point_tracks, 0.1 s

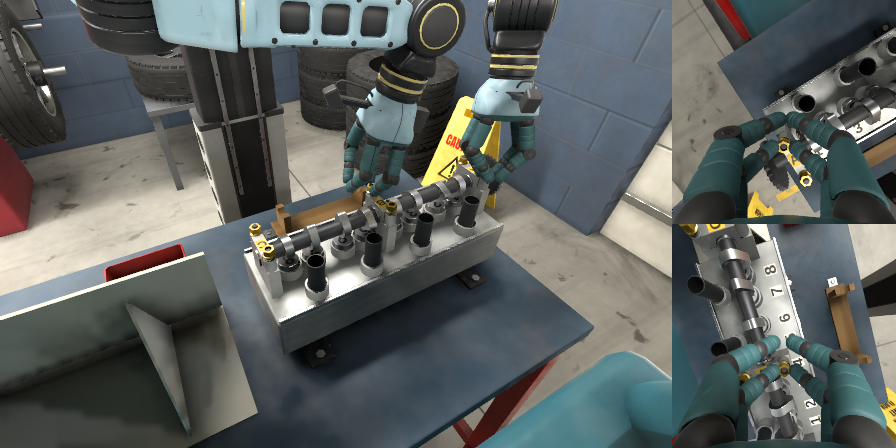R 38 -62 544, -28 76 59, -21 -65 73, 5, tips 19 -11 130, 19 10 129, -19 13 131, -19 -13 131. L 238 -80 566, -1 91 42, -100 -4 5, 0, tips 19 9 129, 19 -5 128, -19 -12 131, -19 13 130. Base. Camera 509, 0 -75 -66
0: (391.3, 103.1, 0.474)
1: (363.1, 185.4, 0.535)
2: (358.8, 176.0, 0.553)
3: (0.019, -0.011, 0.130)
4: (0.019, 0.010, 0.129)
5: (-0.019, 0.013, 0.131)
6: (-0.019, -0.013, 0.131)
10: (507.6, 87.2, 0.516)
11: (484.3, 170.4, 0.567)
12: (497.6, 170.8, 0.566)
13: (0.019, 0.009, 0.129)
14: (0.019, -0.005, 0.128)
15: (-0.019, -0.012, 0.131)
16: (-0.019, 0.013, 0.130)
base: (0.000, 0.000, 0.000)

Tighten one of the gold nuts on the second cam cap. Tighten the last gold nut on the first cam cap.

0: (391.1, 107.7, 0.465)
1: (358.4, 180.6, 0.545)
2: (363.5, 173.7, 0.559)
3: (0.019, 0.002, 0.124)
4: (0.019, -0.008, 0.119)
5: (-0.019, -0.010, 0.119)
6: (-0.019, 0.010, 0.119)
10: (516.4, 88.4, 0.513)
11: (476.1, 166.4, 0.575)
12: (492.1, 172.3, 0.563)
13: (0.019, 0.012, 0.130)
14: (0.019, -0.010, 0.129)
15: (-0.019, -0.008, 0.130)
16: (-0.019, 0.010, 0.129)
